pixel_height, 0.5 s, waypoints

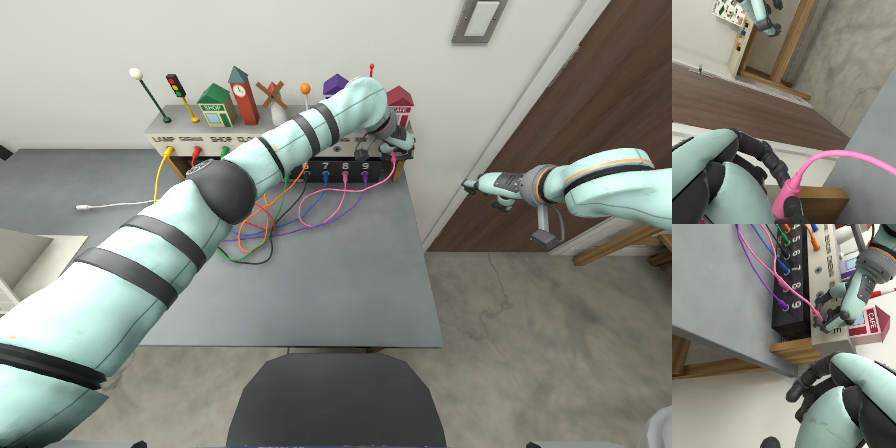R 315 374 309, 30 90 31, -72 0 70, 23, tips 13 15 90, 13 64 91, 5 37 62. L 146 384 454, 0 94 35, -100 0 1, 3, tips 16 -27 90, 18 -47 91, 5 -38 52. Base. Head 0 46. Camera 502, 0 83 55, 100 0 0

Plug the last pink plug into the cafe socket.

R482199128500500500499t500500500i500501500m500500499 L392155119500500500497t501491496i499508495m500500500 B500500500 E501500
